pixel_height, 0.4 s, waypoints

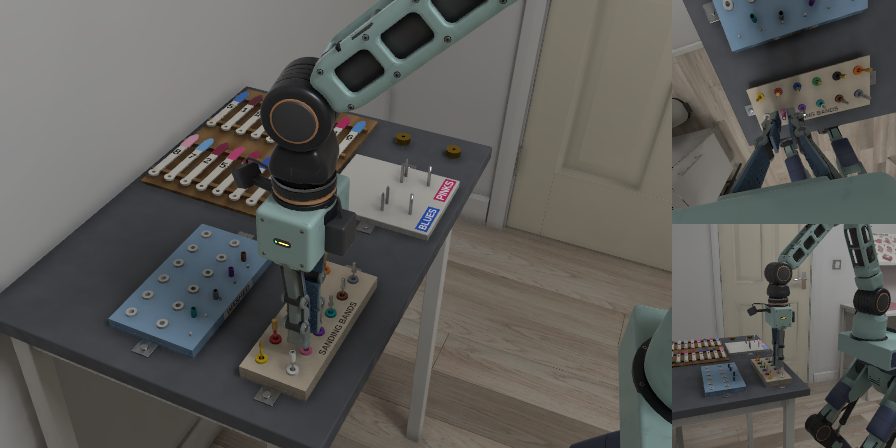R -22 623 619, 0 100 0, 42 0 91, 14. Base. Camera 686, 1 61 79, 100 -2 0

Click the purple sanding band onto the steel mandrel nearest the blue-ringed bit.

R300308080500500500500 B500500500
